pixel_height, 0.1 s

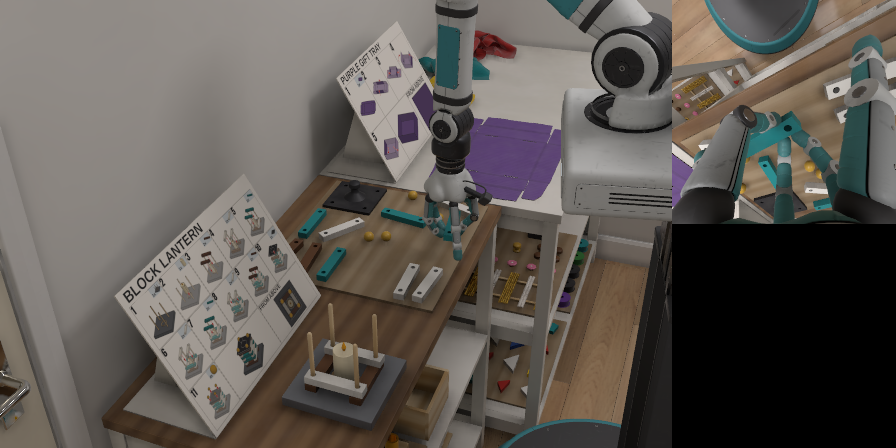R 191 999 1532, 0 100 0, -97 0 25, 21, tips 0 -20 146, 103 -34 137, 10 15 146, -10 14 146, -104 -34 137. Base. Camera 1074, -3 54 84, 100 5 0

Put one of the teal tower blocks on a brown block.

R447208129500500500485t500505498i496501503m498496498r502495498l501500501 B500500500
